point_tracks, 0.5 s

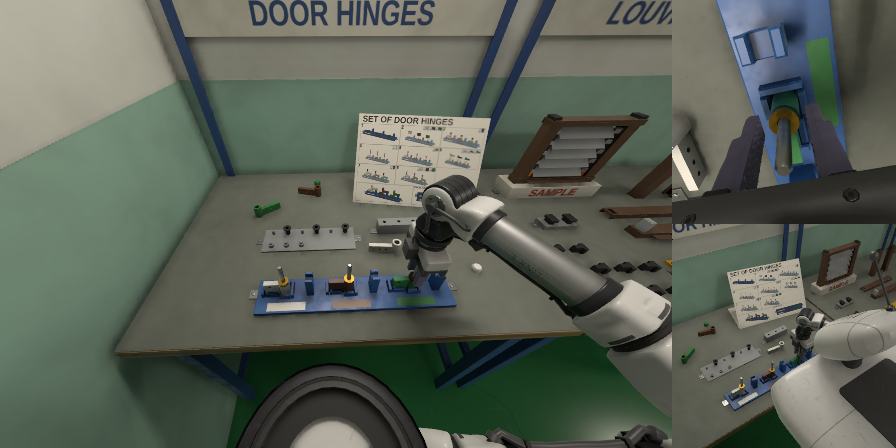R 187 117 528, 0 71 70, 4 70 -71, 35. Base. Camera 519, 0 -72 -69
0: (429.3, 238.9, 0.444)
1: (411.2, 263.1, 0.547)
2: (418.1, 283.0, 0.508)
base: (0.000, 0.000, 0.000)

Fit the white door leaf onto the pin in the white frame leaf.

0: (437.9, 209.7, 0.404)
1: (420.2, 241.5, 0.508)
2: (421.2, 261.9, 0.468)
